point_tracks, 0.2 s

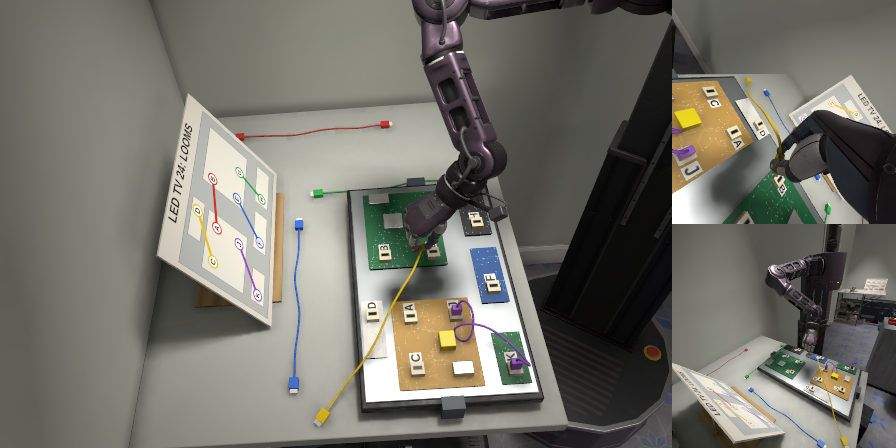R 157 40 1062, 4 58 82, -93 33 -19, 2, tips 13 29 104, 13 50 105, 6 37 54, -8 36 48, -18 35 44. Base. Camera 1040, -6 -62 -78
0: (428.0, 205.6, 0.964)
1: (427.4, 243.4, 1.064)
2: (416.7, 247.4, 1.060)
3: (0.013, 0.029, 0.104)
4: (0.013, 0.050, 0.105)
5: (0.006, 0.037, 0.054)
6: (-0.008, 0.036, 0.048)
7: (-0.018, 0.035, 0.044)
base: (0.000, 0.000, 0.000)

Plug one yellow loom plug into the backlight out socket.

0: (422.0, 178.5, 0.952)
1: (427.0, 228.4, 1.038)
2: (416.7, 231.9, 1.035)
3: (0.013, 0.038, 0.101)
4: (0.014, 0.040, 0.102)
6: (-0.008, 0.036, 0.047)
7: (-0.018, 0.035, 0.043)
